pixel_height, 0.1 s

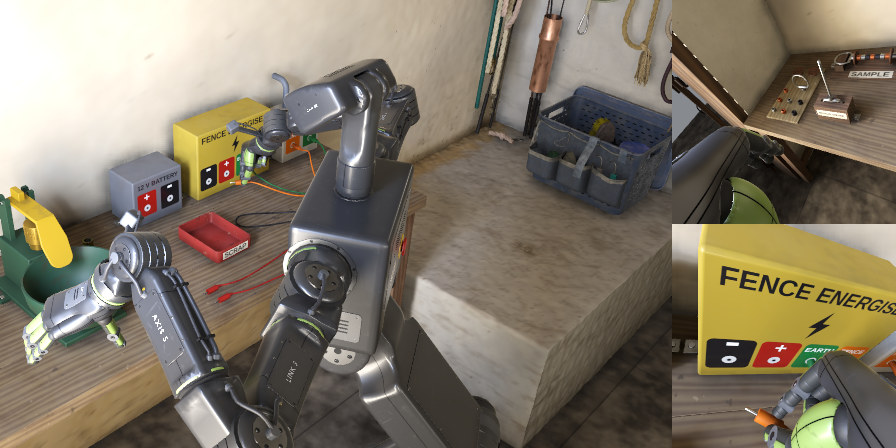R -152 1103 1874, -20 97 -12, -28 6 96, 0, tips 17 34 124, 17 55 126, 7 44 63, -10 42 56, -22 41 51. L -318 859 948, -1 98 17, 99 -1 13, 96, tips 15 12 123, 21 -106 124, 4 -106 125, -13 -107 122, -28 -104 102. Base. Camera 1181, 4 55 84, 100 -8 0

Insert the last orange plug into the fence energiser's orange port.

R252172084497526499499t504523491i503477489m500500500r500500500l501499501 L077341323500500500500 B500500500
